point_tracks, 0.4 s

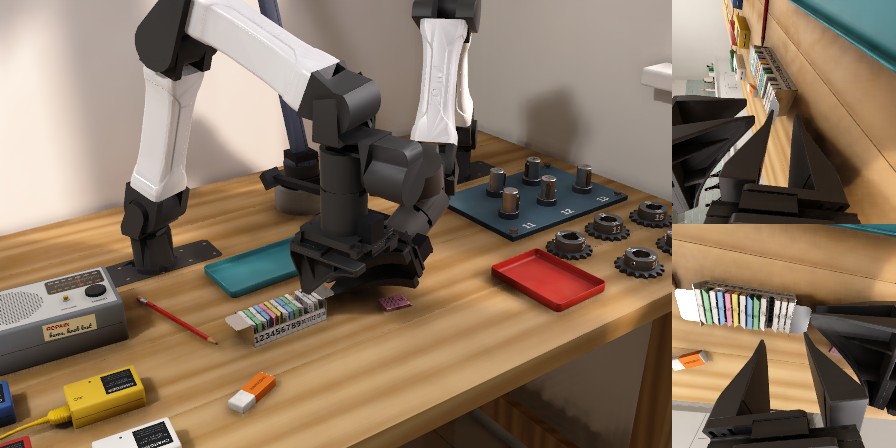R -25 70 968, 1 89 46, 58 -38 72, 44. L -4 80 1025, -58 70 -42, 31 67 68, 24. Camera 1347, -3 -90 -44
0: (313.9, 193.7, 0.912)
1: (300.7, 287.7, 0.945)
2: (330.3, 266.5, 0.991)
10: (379.9, 220.6, 1.076)
11: (336.8, 290.5, 1.040)
12: (327.0, 270.9, 1.011)

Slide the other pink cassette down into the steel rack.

0: (332.9, 190.2, 0.919)
1: (324.5, 285.6, 0.947)
2: (343.5, 262.4, 1.000)
10: (398.3, 194.3, 1.088)
11: (356.0, 262.4, 1.052)
12: (347.0, 242.0, 1.022)
